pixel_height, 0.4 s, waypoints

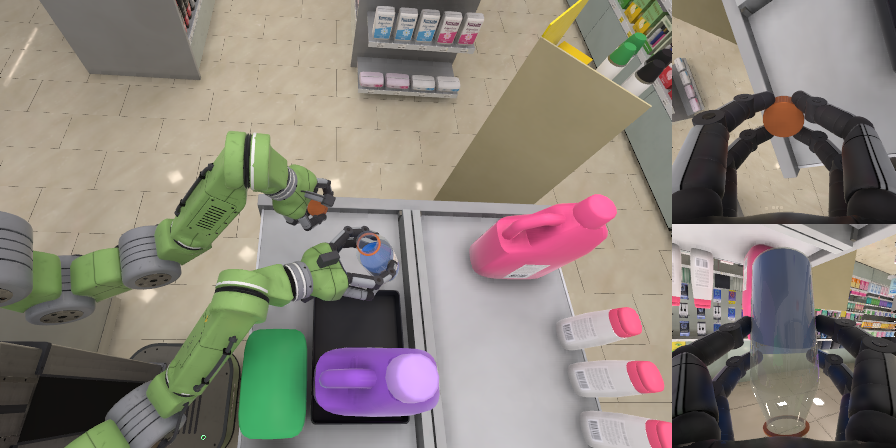R 119 595 223, 87 31 39, -44 12 89, 52, tips 19 -34 146, 18 34 146, -18 31 146, -18 -31 145. L 8 647 347, 40 89 20, -34 35 -87, 14, tips 20 14 146, 18 -16 146, -18 -17 146, -18 17 146. Camera 799, 7 90 43, 100 -7 0

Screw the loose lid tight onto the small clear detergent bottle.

R376256205500500500485t500536486i501449476m501453476r501546478 L334190237509510495486t498487494i501520491m501520491r501480491
